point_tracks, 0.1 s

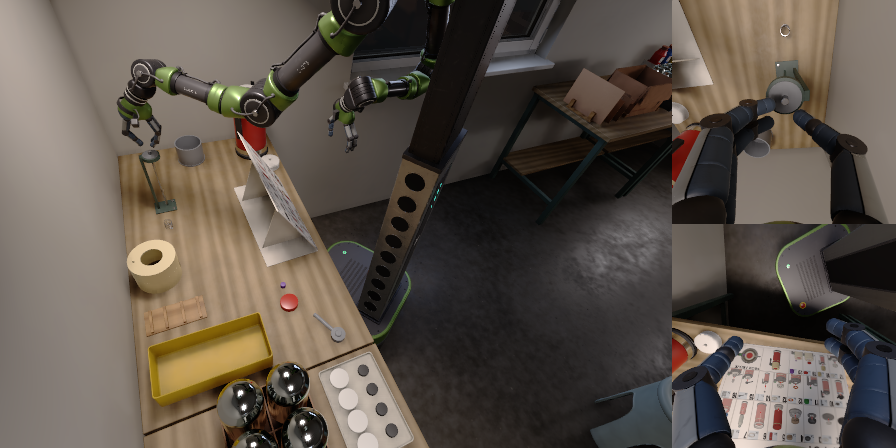R 16 -309 1324, -11 66 74, 64 62 -46, 92, tips 0 -55 146, 12 54 147, -12 54 147. L -609 -267 1153, -10 66 75, -96 12 -24, 20, tips 0 19 145, 12 -18 146, -12 -18 147. Base. Camera 1041, 11 -66 -74
0: (343.2, 110.1, 1.235)
1: (329.7, 131.7, 1.349)
2: (349.1, 147.1, 1.298)
3: (0.000, -0.055, 0.146)
4: (0.012, 0.054, 0.147)
5: (-0.012, 0.054, 0.147)
10: (133.5, 106.2, 1.063)
11: (138.6, 140.3, 1.148)
12: (152.0, 139.5, 1.158)
13: (0.000, 0.019, 0.145)
14: (0.012, -0.018, 0.146)
15: (-0.012, -0.018, 0.147)
base: (0.000, 0.000, 0.000)

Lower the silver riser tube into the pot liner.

0: (343.2, 110.1, 1.235)
1: (329.7, 131.6, 1.350)
2: (349.1, 147.1, 1.298)
4: (0.012, 0.054, 0.146)
10: (134.0, 107.6, 1.067)
11: (138.9, 141.5, 1.152)
12: (152.5, 140.7, 1.161)
13: (0.000, 0.019, 0.146)
14: (0.012, -0.018, 0.147)
